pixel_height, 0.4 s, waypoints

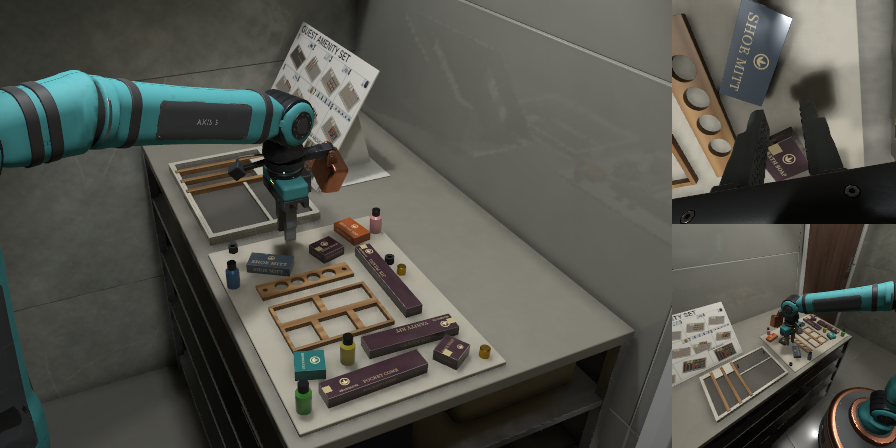R -89 669 1044, -1 100 1, -42 -1 91, 26. Camera 744, 0 53 85, 100 -1 0

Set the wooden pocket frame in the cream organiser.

R332282065499501499500
